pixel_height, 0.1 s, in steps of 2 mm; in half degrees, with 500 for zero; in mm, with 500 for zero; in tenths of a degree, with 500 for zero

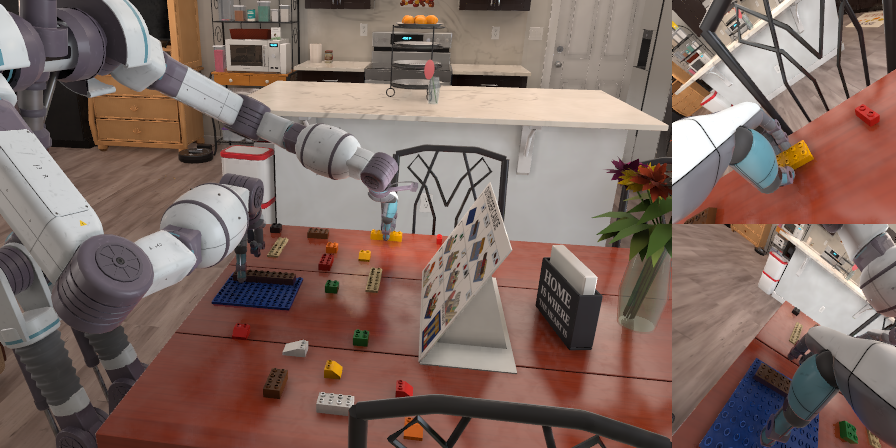R -212 612 1291, 0 100 0, 13 0 99, 85, tips 22 -13 152, 22 129 153, 8 54 93. L 162 653 1608, 0 100 0, -16 0 -99, 26, tips 21 -35 153, 33 -82 154, 9 -82 154. Base. Camera 1452, 0 36 93, 100 -1 0

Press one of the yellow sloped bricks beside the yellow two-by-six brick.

R249261422500500500498t500504501i499496501m500501500 L385229402500502500485t502479494i499510497m499510496 B500500500
